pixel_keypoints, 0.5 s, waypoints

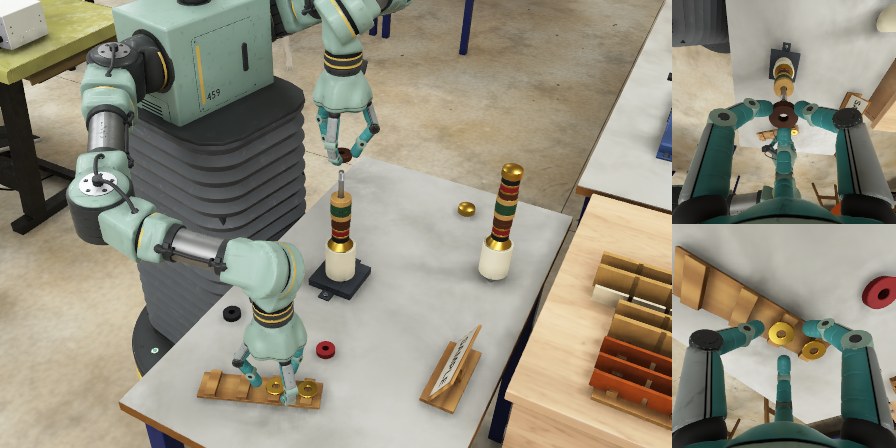R -93 251 1079, -1 79 61, 100 6 -6, 50, tips 0 -34 146, 28 16 146, -28 16 146. L 10 -124 1143, -1 80 61, 99 -10 14, 29, tips 0 22 146, 20 -12 146, -20 -11 146. Base. Camera 888, 1 -79 -61

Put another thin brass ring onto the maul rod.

R439660508419735507465741507t500499501i501501501m499501501 L506319517515411516496414517t500489495i487508494m512507494
